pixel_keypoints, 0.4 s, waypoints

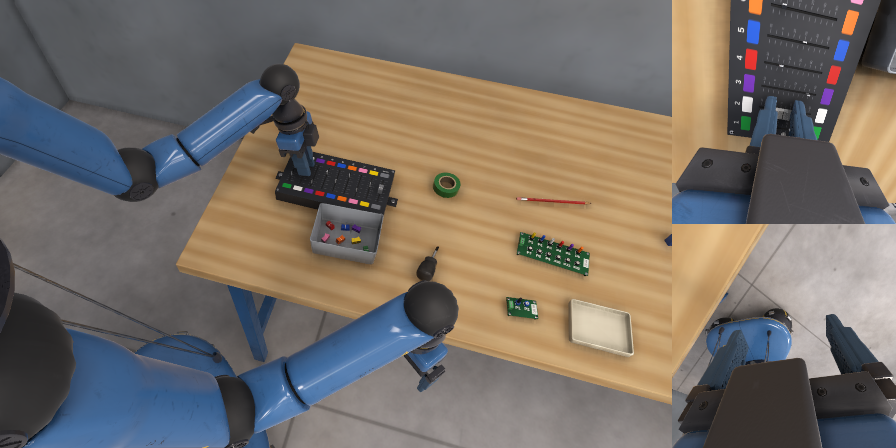R 125 242 828, -3 56 83, 59 68 -44, 94. L -69 -133 1060, 17 60 78, -27 79 -55, 19. Camera 1660, 3 -56 -83

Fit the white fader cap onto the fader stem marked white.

R580664501 L456359511467423515470414505
